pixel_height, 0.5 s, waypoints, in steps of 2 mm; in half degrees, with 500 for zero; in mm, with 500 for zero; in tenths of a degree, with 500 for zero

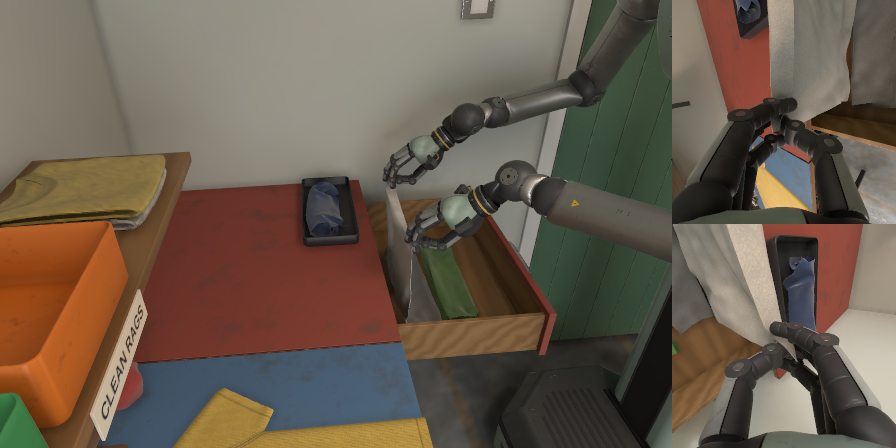R 129 596 1128, -74 67 2, -67 -74 1, 0, tips 0 0 142, 23 -6 142, 0 13 149, -23 -6 142. L 155 597 849, -72 68 16, 66 73 -14, 0, tips 0 -2 141, 23 5 142, 0 -15 150, -23 5 142. Base. Camera 1511, -1 54 84, 100 3 0

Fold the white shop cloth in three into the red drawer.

R393179457t500513492i500500500m500481492r500500501 L418241456t500490494i500500500m500520492r500499500 B500500500
